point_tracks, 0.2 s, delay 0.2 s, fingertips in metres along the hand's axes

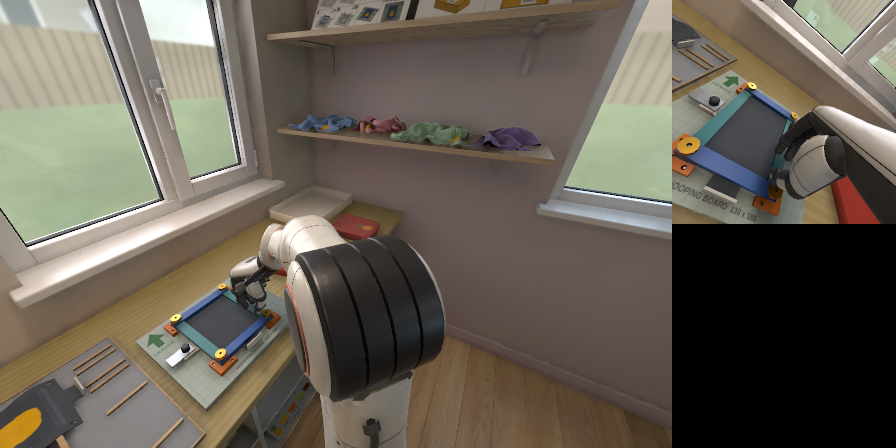R -244 240 766, 0 87 49, -81 -29 51, 26, tips 25 45 176, 34 92 178, 9 92 178, -14 57 94, -30 56 84. Base. Camera 1452, 0 -87 -49
0: (246.1, 272.5, 0.707)
1: (257.8, 307.4, 0.755)
2: (247.9, 300.5, 0.778)
3 thumb: (0.025, 0.045, 0.176)
4 index: (0.034, 0.092, 0.178)
5 middle: (0.009, 0.092, 0.178)
6 ring: (-0.014, 0.057, 0.094)
7 little: (-0.030, 0.056, 0.084)
base: (0.000, 0.000, 0.000)

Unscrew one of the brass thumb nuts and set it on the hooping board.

0: (253.6, 268.8, 0.724)
1: (265.9, 304.0, 0.768)
2: (253.7, 296.0, 0.797)
3 thumb: (0.020, 0.035, 0.177)
4 index: (0.034, 0.093, 0.178)
5 middle: (0.009, 0.093, 0.178)
6 ring: (-0.014, 0.057, 0.093)
